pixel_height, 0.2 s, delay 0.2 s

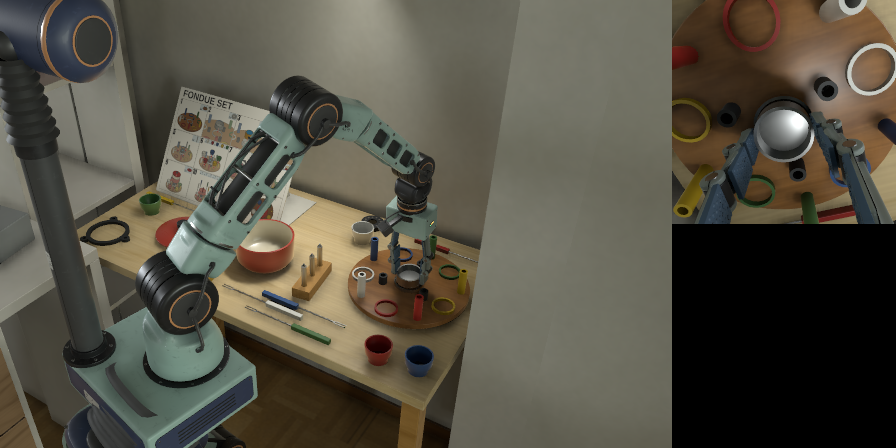R 179 938 1218, 5 100 8, -84 0 54, 58. Base. Camera 997, 1 56 83, 100 -1 0

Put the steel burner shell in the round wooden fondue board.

R408271054500500500491
